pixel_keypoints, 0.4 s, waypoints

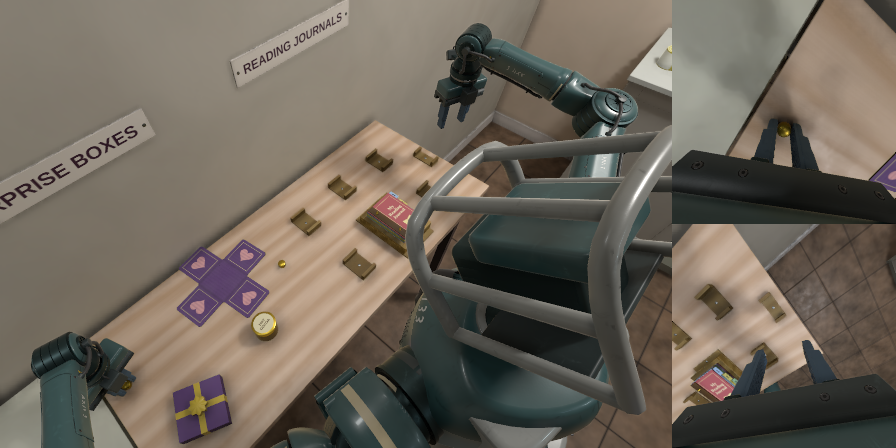R 303 -274 970, 3 57 82, 92 -34 20, 51. L -437 330 761, 0 57 82, 39 -76 52, 19. Base. Camera 822, -1 -57 -82

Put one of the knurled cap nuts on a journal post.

L256715496292726493283747500
